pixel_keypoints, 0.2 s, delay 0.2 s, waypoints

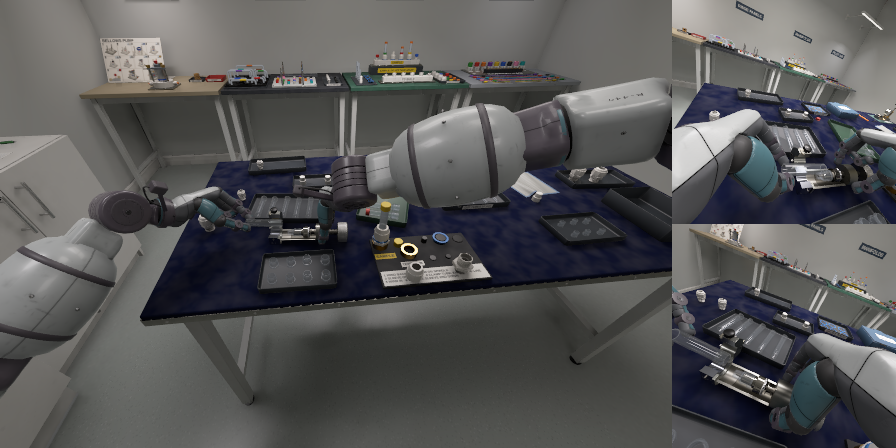R -36 13 706, -21 75 63, -2 -65 76, 29, tips 21 23 153, 22 91 155, 9 54 93. L -234 -6 675, 77 47 43, 4 64 -77, 4, tips 22 -40 153, 24 -73 155, 9 -56 78. Base. Head -1 40. Camera 503, 0 -76 -65

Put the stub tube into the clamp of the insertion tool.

R495451501486517497486496505t500498500i500495500m500500500 L364458500408497505410491496t502488497i502512496m500501501 B500500500 E499500
